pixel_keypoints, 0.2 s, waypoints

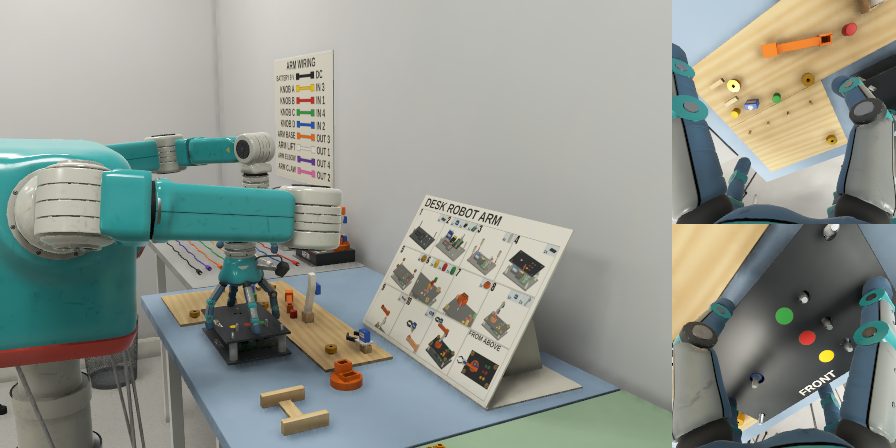R -179 182 1217, 1 98 19, -91 9 -40, 116, tips 0 -65 124, 87 0 116, 0 64 124, -88 0 115. L -177 43 1427, 0 98 20, 65 15 -74, 114, tips 0 64 123, 96 0 109, 0 -63 124, -96 0 109. Base. Camera 450, -1 -98 -19

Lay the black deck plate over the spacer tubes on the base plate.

R404549500441632501370647499t500498500m500502500r501500500 L421451504436536508408523500t500492500i499500500m500511500r500500500 B500500500
